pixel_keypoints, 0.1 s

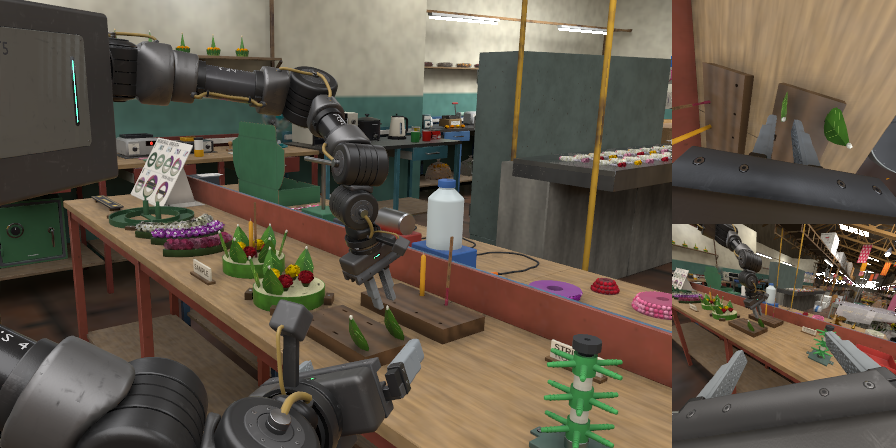R 21 139 612, 37 -14 92, 88 -26 -40, 110. L 94 146 1207, 30 85 42, -76 48 -44, 22. Camera 1397, 1 -97 -23

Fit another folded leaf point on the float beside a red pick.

R471783499465724499581690499 L531537502
